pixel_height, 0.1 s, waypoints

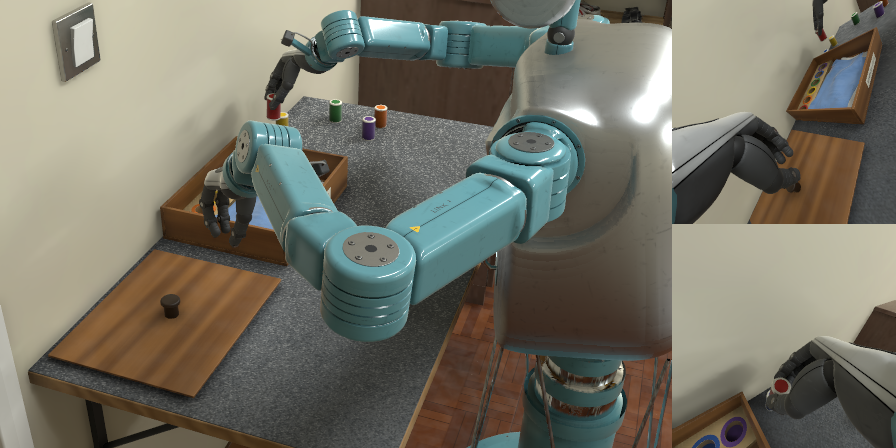R -114 700 1586, -51 86 -10, -19 0 98, 21, tips 15 27 125, 21 62 126, 3 64 125. L -149 692 1088, -10 99 4, 61 9 -79, 18, tips 15 -31 124, 21 -64 125, 4 -64 125. Base. Camera 845, 1 53 85, 100 -1 0

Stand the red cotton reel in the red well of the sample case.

R256112144500501500485t501513497i499491497m500497498 L227232152500500500501t500501500i500500500m500499500 B500500500
